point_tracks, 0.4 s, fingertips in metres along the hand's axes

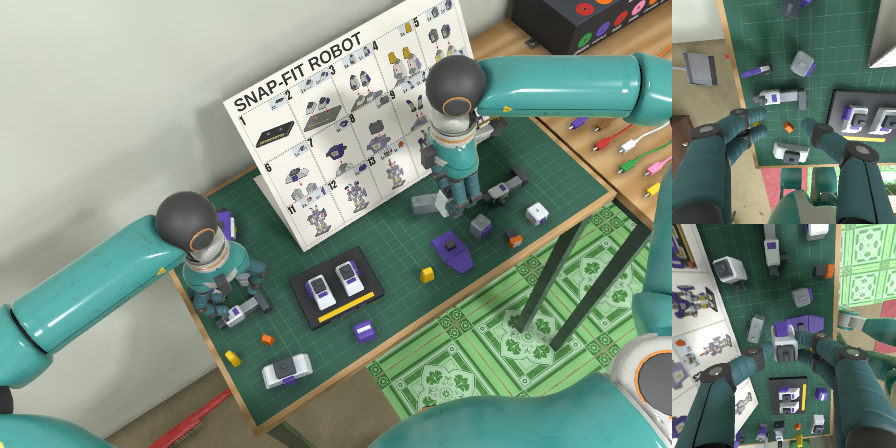R 176 -51 887, 14 49 86, 45 74 -50, 22, tips 0 -19 145, 12 20 147, -12 21 147. L -155 110 879, 9 48 87, 90 -41 13, 37, tips 0 28 145, 12 -27 147, -12 -26 147. Base. Camera 898, -12 -47 -88
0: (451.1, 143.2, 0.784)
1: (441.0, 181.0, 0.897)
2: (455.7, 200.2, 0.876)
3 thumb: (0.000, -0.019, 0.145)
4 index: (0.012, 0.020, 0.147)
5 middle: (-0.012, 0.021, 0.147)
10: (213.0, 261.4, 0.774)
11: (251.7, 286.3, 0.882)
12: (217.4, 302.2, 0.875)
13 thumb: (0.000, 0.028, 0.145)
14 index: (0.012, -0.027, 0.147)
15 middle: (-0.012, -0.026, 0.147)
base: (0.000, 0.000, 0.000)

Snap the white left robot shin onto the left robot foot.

0: (374.7, 182.9, 0.771)
1: (376.5, 219.4, 0.881)
2: (384.7, 232.8, 0.867)
3 thumb: (0.000, -0.009, 0.142)
4 index: (0.012, 0.011, 0.145)
5 middle: (-0.012, 0.014, 0.145)
10: (212.9, 261.5, 0.774)
11: (251.6, 286.4, 0.882)
12: (217.4, 302.3, 0.875)
13 thumb: (0.000, 0.027, 0.145)
14 index: (0.012, -0.027, 0.146)
